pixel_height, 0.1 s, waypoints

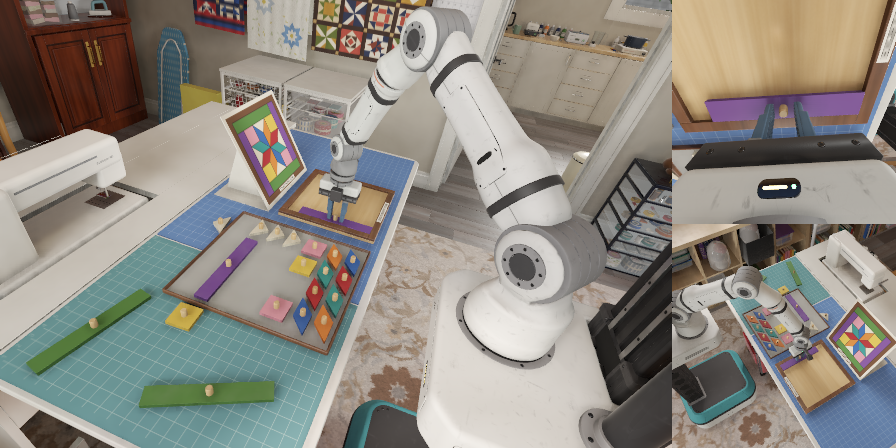R 77 625 884, 0 100 1, 95 0 -31, 28. Base. Camera 662, 7 59 80, 99 -12 0

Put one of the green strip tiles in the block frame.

R335210054500500501500 B500500500
